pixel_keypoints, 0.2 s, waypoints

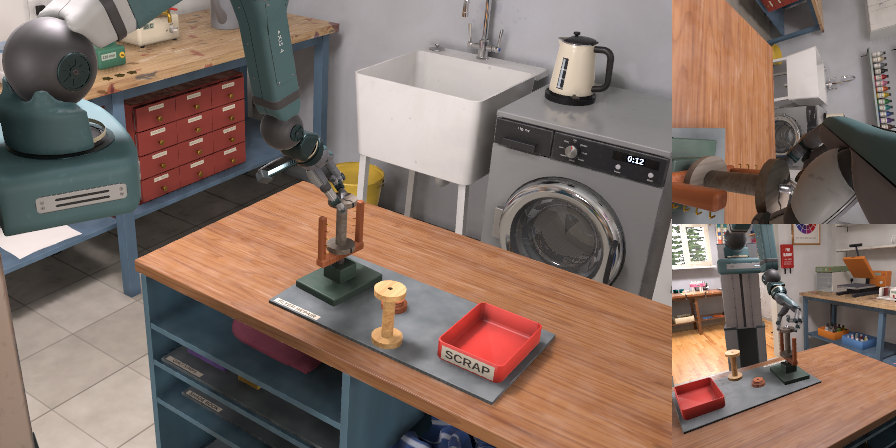R 10 -51 1586, 53 78 34, 7 -44 89, 36, tips 15 11 124, 15 81 125, 6 43 74. Camera 867, 3 -89 -45

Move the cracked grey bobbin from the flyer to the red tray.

R472387500503466505505454495t501517498i501483498m500500497
